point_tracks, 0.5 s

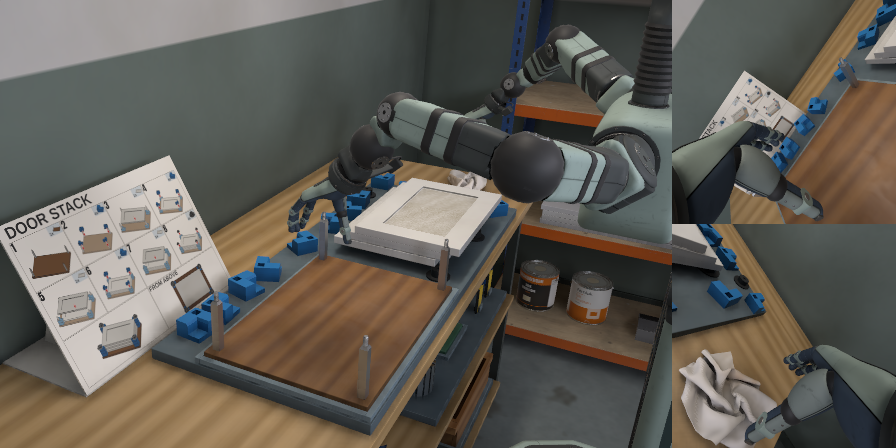R 391 -235 1994, -3 91 41, -96 -15 25, 81, tips 13 -10 103, 18 89 104, 3 90 105, -11 90 102. L -22 13 1196, -3 91 40, 83 24 -50, 81, tips 13 10 103, 18 -89 104, 3 -89 105, -11 -90 102. Base. Camera 716, 3 -91 -41
0: (474.2, 101.4, 1.944)
1: (486.9, 144.1, 1.981)
2: (452.1, 140.0, 2.006)
3: (0.013, -0.010, 0.103)
4: (0.018, 0.089, 0.104)
5: (0.003, 0.090, 0.105)
6: (-0.011, 0.090, 0.102)
10: (323.7, 165.1, 1.147)
11: (346.5, 237.8, 1.171)
12: (299.0, 223.3, 1.221)
13: (0.013, 0.010, 0.103)
14: (0.018, -0.089, 0.104)
15: (0.003, -0.089, 0.105)
16: (-0.011, -0.090, 0.102)
base: (0.000, 0.000, 0.000)

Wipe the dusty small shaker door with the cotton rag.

0: (473.8, 103.5, 1.946)
1: (486.4, 146.1, 1.983)
2: (451.7, 141.9, 2.009)
10: (324.0, 165.3, 1.146)
11: (346.8, 237.9, 1.170)
12: (299.2, 223.4, 1.220)
